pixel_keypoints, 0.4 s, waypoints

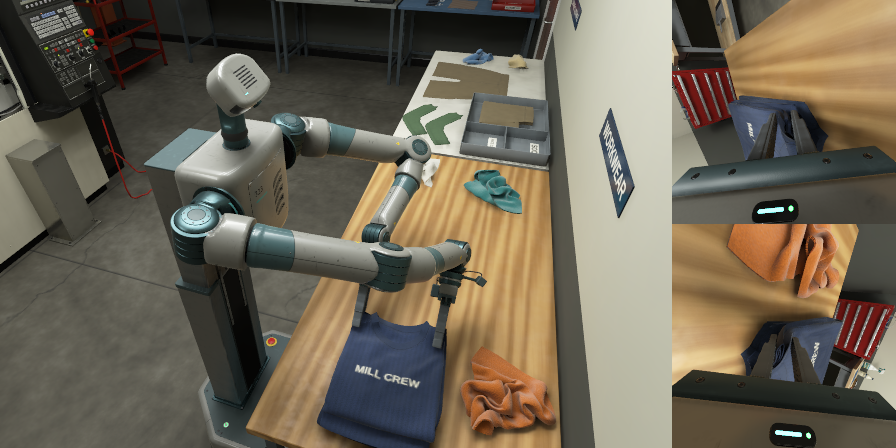R 285 333 1253, -22 97 -7, -23 -12 -96, 26. L 64 289 1313, -22 97 -7, 23 12 96, 26. Base. Camera 1941, -2 -77 -63

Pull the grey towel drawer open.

R613569509606624532605632528 L535545508531598531527605526 B500500500
